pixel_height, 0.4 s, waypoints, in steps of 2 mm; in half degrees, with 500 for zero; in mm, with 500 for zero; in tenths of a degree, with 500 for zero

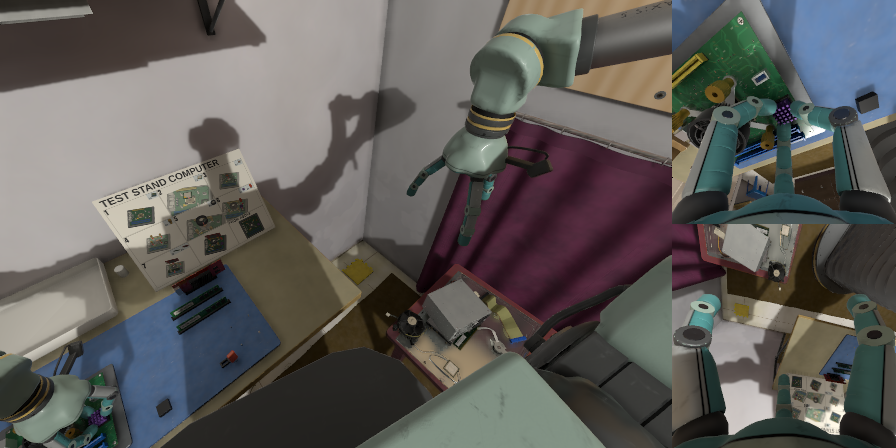R 219 330 375, 0 100 0, -90 0 -43, 142, tips 0 -82 147, 71 41 147, -71 41 147. L -471 633 96, 0 100 0, 76 0 65, 20, tips 0 16 145, 16 -9 145, -16 -9 145. Base. Camera 1475, 0 71 70, 100 0 0

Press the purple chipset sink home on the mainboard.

R452204573500500500500 L100419411499500500485t500483491i476514485m524514485 B500500500
